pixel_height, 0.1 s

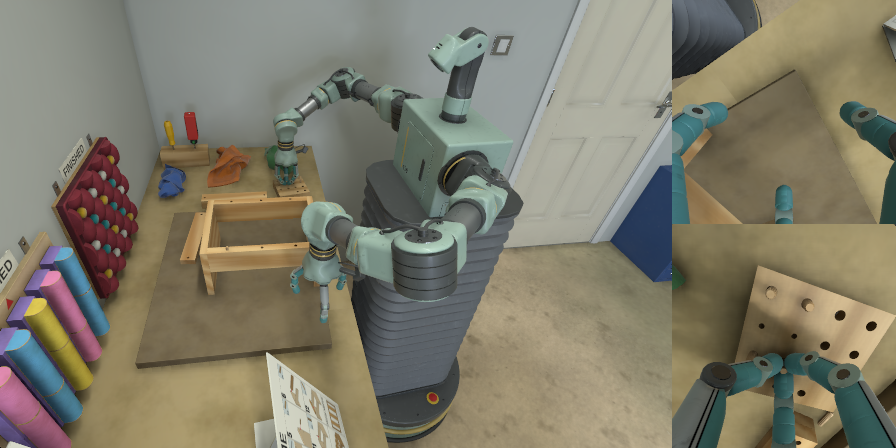R -146 853 1319, 0 100 0, 16 0 -99, 3, tips 0 -10 146, 8 5 146, -8 4 146. L 6 736 629, 0 100 0, 16 0 -99, 108, tips 0 62 147, 53 -32 147, -54 -31 147. Base. Camera 900, 4 63 78, 100 -6 0

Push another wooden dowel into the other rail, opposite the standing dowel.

R286179052500500500497t500510494i487492491m514493491 L319296164500500500501t500500500i500500500m500499500 B500500500
